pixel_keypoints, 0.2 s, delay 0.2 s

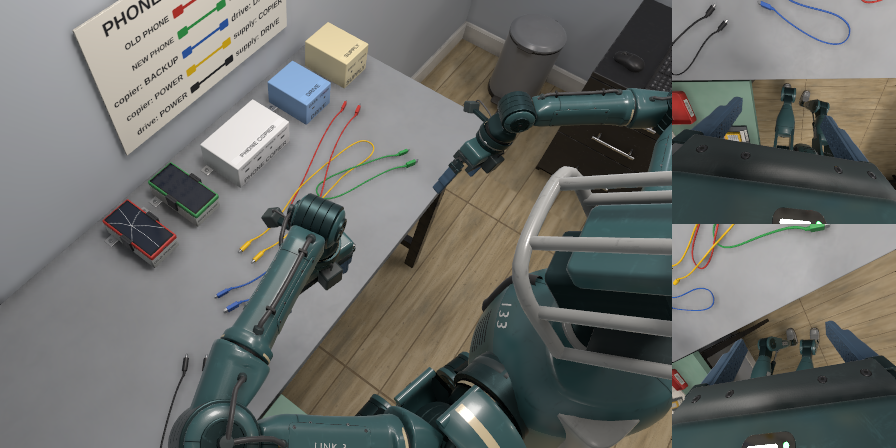R 259 -99 1200, -38 53 76, 71 -35 61, 110. L -35 103 925, -5 51 86, 77 -53 36, 110. Base. Camera 1122, 5 -52 -85

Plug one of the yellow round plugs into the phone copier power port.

R650376502599443502634416502 L479538503507556502447622502 B576458551
